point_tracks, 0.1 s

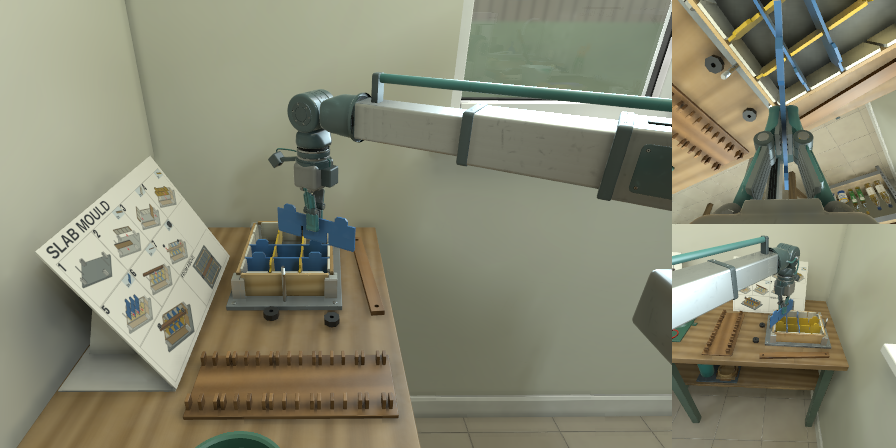R -44 -2 892, -1 90 44, 50 -38 78, 3. Base. Camera 567, 1 -89 -45
0: (312.8, 166.1, 0.839)
1: (310.7, 224.0, 0.883)
2: (316.7, 219.7, 0.901)
base: (0.000, 0.000, 0.000)

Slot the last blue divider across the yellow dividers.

0: (297.9, 154.0, 0.905)
1: (298.4, 208.2, 0.951)
2: (301.2, 204.6, 0.968)
